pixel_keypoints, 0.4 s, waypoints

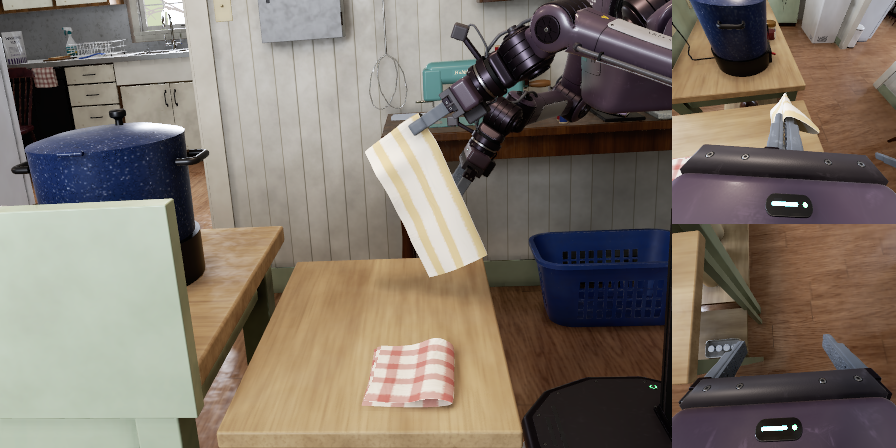R 259 -66 1622, -49 81 31, 11 -30 95, 110. L 137 -163 1198, -74 48 47, 36 -30 88, 2. Camera 1224, -8 -95 -29

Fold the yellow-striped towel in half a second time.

R642388500 L648293493595348507591351512
